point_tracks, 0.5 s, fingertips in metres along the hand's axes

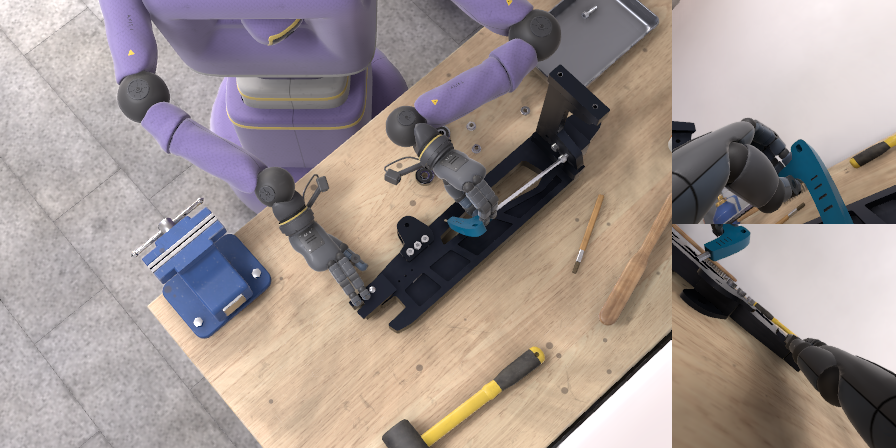R 8 90 1763, 31 62 72, 47 56 -68, 26, tips 51 88 63, 26 130 85, 7 130 85. L 249 -17 1656, 54 78 33, -46 -5 89, 11, tips 17 -25 105, 26 -51 106, 7 -51 106. Camera 1672, -8 -34 -94
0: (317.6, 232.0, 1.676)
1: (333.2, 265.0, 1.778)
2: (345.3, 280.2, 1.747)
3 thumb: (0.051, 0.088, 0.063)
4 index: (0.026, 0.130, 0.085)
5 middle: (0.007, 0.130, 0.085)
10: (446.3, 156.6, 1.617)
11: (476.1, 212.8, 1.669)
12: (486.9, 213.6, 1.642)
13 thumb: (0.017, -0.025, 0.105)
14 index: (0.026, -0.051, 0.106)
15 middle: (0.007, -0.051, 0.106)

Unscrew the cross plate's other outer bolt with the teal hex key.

0: (318.2, 236.2, 1.686)
1: (333.4, 268.7, 1.787)
2: (341.5, 279.4, 1.768)
3 thumb: (0.051, 0.089, 0.063)
4 index: (0.019, 0.117, 0.098)
5 middle: (0.000, 0.117, 0.097)
10: (448.4, 159.5, 1.596)
11: (470.3, 213.9, 1.664)
12: (477.9, 216.6, 1.648)
13 thumb: (0.022, -0.062, 0.085)
14 index: (0.026, -0.027, 0.092)
15 middle: (0.007, -0.036, 0.098)
